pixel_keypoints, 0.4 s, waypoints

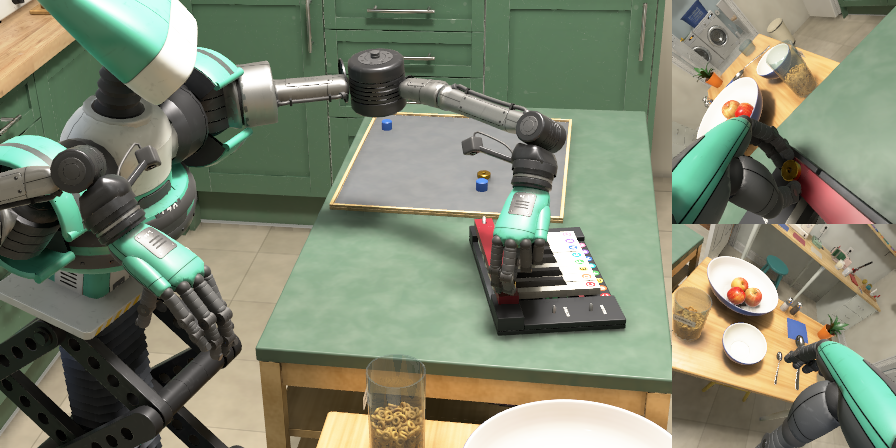R -176 122 1298, 5 89 46, 89 17 -42, 96, tips 15 -12 123, 21 106 124, 4 106 125, -13 107 122, -28 104 102. L 258 81 1664, 5 89 46, 40 -44 80, 25, tips 16 -28 124, 24 -68 125, 6 -67 126, -10 -43 56, -22 -42 51. Base. Camera 915, -4 -89 -46

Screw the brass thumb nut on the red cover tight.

R337519500t500500500 L671470500663567501676589497t499502501i500499500m500499500r500503505l501503504 B500500500
